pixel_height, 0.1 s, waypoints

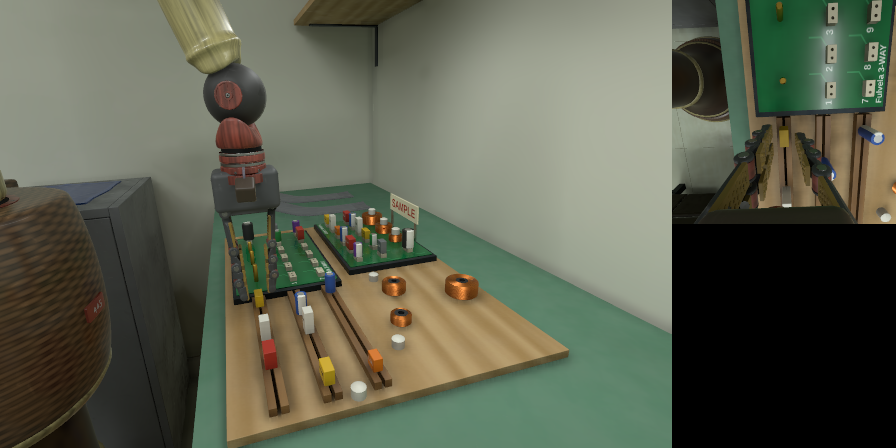R -136 261 521, 0 100 0, 96 0 29, 30. Camera 325, -1 31 95, 100 4 0

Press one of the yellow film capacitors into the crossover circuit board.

R257288050500501500470
